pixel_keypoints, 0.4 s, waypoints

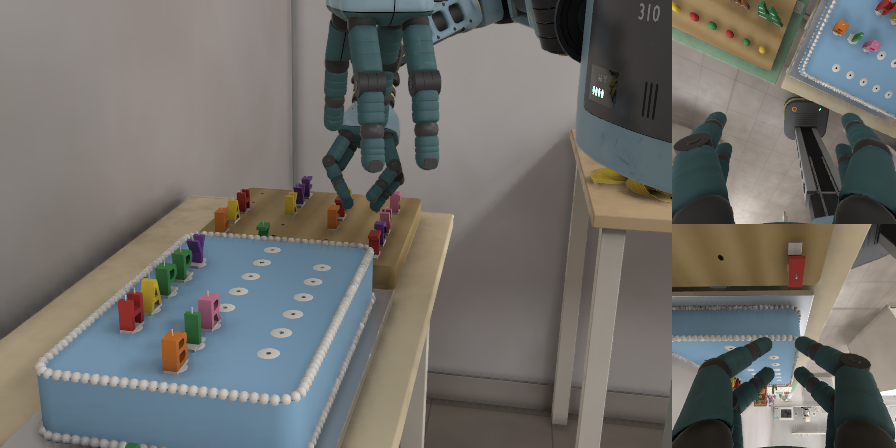R 33 -37 1136, -13 95 -30, 98 8 -20, 22, tips 18 -19 131, 19 19 131, -19 19 131, -19 -18 131. L 29 -68 619, -1 95 31, -20 -31 93, 112, tips 19 66 131, 19 -66 131, -19 -66 131, -19 66 131. Base. Camera 1314, 1 -95 -31

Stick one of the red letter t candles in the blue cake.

R546361538521477540554481539t500499500i500500501m500500500r500501500 L542121499518335499562391499 B500500500
